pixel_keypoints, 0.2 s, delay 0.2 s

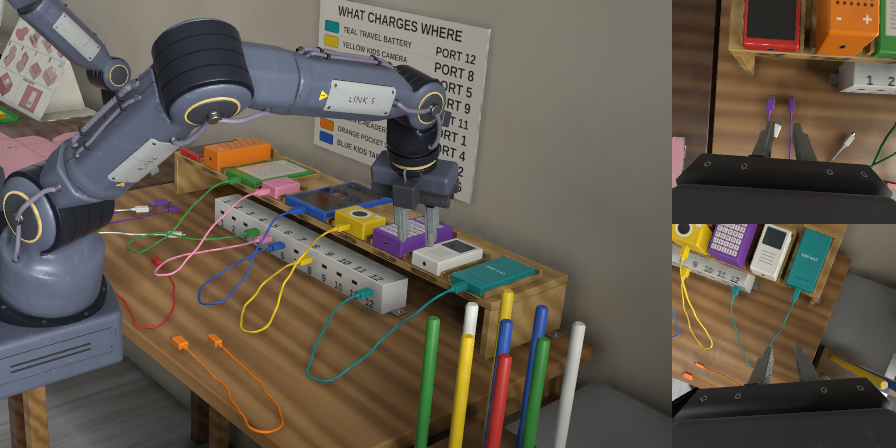R 115 14 1289, 9 79 61, 91 19 -37, 31. L -399 -123 1930, 25 80 55, 61 31 -73, 26. Base. Camera 696, 5 -93 -35

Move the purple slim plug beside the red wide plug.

R564387463546489465581497471 L303367508327442509316433508 B500500500
